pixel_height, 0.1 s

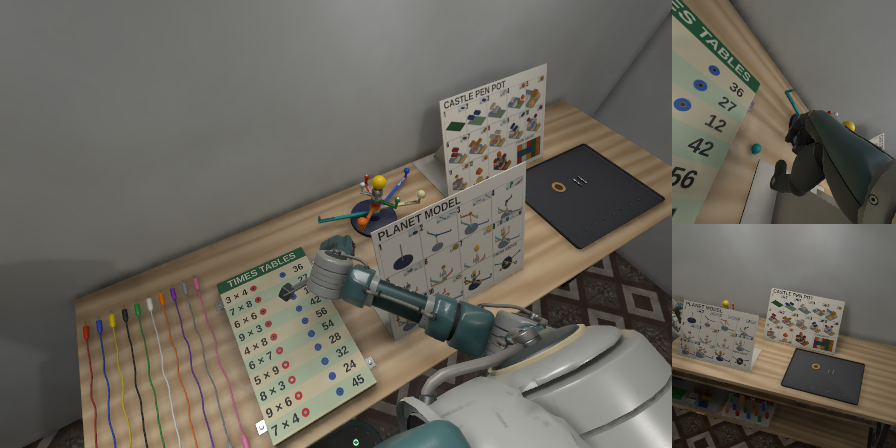R 17 704 381, 37 92 11, -29 1 96, 18, tips 17 24 106, 17 70 108, 7 44 74, -10 40 66, -21 39 60. Base. Head -26 54. Camera 790, 0 81 59, 100 0 0

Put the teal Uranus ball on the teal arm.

R343270062500517496497t500501500i500499500m499500500r500501500l501500500 B500500500
